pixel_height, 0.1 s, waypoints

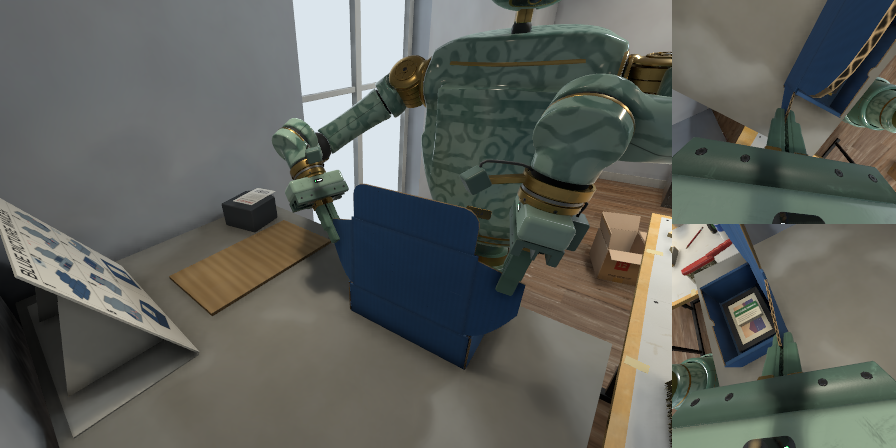R -16 317 542, 37 72 -59, -84 -1 -54, 2. L 212 288 347, -16 99 6, 41 1 91, 2. Base. Camera 474, -3 48 88, 100 5 0

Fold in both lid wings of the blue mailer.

R342233155498532500498 L504278185498467502498 B500500500
